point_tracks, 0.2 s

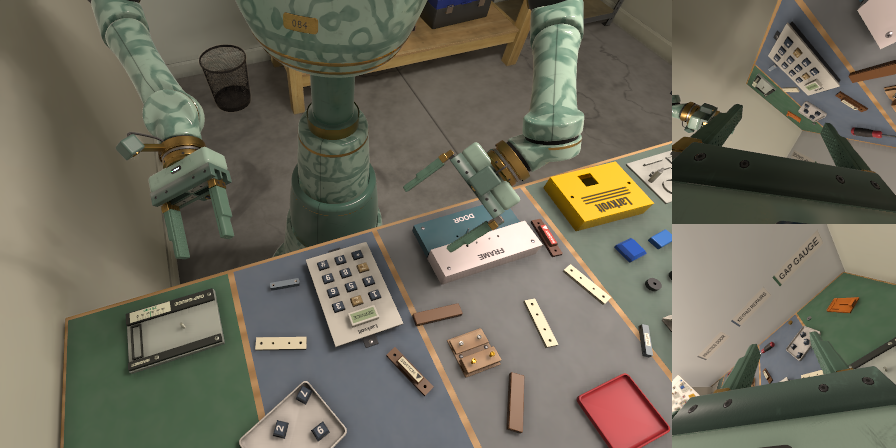R -188 23 566, 30 91 -27, -88 38 30, 70. L 158 -14 655, -76 56 33, 57 82 -8, 110. Base. Camera 738, 0 -56 -83
0: (185.2, 165.3, 0.599)
1: (227.3, 227.4, 0.553)
2: (178.0, 250.7, 0.580)
10: (496.9, 169.7, 0.615)
11: (455.3, 246.8, 0.649)
12: (408.3, 182.2, 0.660)
base: (0.000, 0.000, 0.000)

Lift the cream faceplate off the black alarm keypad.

0: (213.7, 172.8, 0.580)
1: (262.7, 242.1, 0.552)
2: (210.4, 261.1, 0.579)
10: (497.1, 169.6, 0.614)
11: (452.5, 246.8, 0.623)
12: (412.9, 184.4, 0.685)
base: (0.000, 0.000, -0.001)
